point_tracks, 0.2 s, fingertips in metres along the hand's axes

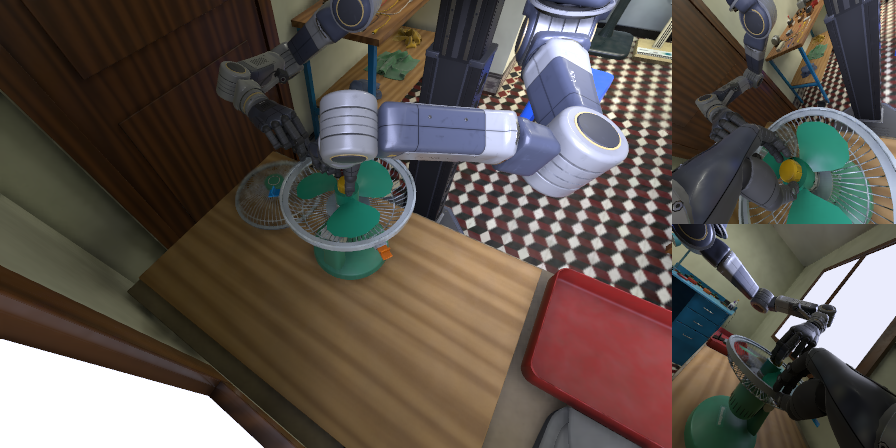R -71 -151 667, 49 82 31, 44 7 -89, 0, tips 15 42 124, 24 53 125, 6 53 124, -10 41 62, -21 40 56. L 17 -83 588, 8 57 82, 24 79 -57, 35, tips 15 -22 124, 24 -72 126, 7 -71 125, -10 -40 66, -21 -39 60. Base. Camera 686, -8 -57 -82
0: (271.6, 100.4, 0.630)
1: (300.6, 153.4, 0.676)
2: (303.8, 152.2, 0.658)
3 thumb: (0.015, 0.042, 0.124)
4 index: (0.024, 0.053, 0.125)
5 middle: (0.006, 0.053, 0.124)
6 ring: (-0.010, 0.041, 0.062)
7 little: (-0.021, 0.040, 0.056)
10: (340.1, 127.2, 0.490)
11: (348.0, 189.7, 0.572)
12: (340.5, 169.3, 0.603)
13 thumb: (0.015, -0.022, 0.124)
14 index: (0.024, -0.072, 0.126)
15 middle: (0.007, -0.071, 0.125)
16 ring: (-0.010, -0.040, 0.066)
17 little: (-0.021, -0.039, 0.060)
base: (0.000, 0.000, 0.000)

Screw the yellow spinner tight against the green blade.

0: (273.0, 103.2, 0.634)
1: (301.6, 155.7, 0.681)
2: (304.9, 154.7, 0.663)
3 thumb: (0.015, 0.039, 0.123)
4 index: (0.024, 0.055, 0.125)
5 middle: (0.006, 0.055, 0.124)
6 ring: (-0.010, 0.041, 0.061)
7 little: (-0.022, 0.040, 0.055)
10: (345.8, 121.1, 0.477)
11: (352.2, 189.5, 0.555)
12: (342.1, 163.0, 0.595)
13 thumb: (0.015, -0.011, 0.124)
14 index: (0.024, -0.081, 0.126)
15 middle: (0.007, -0.082, 0.126)
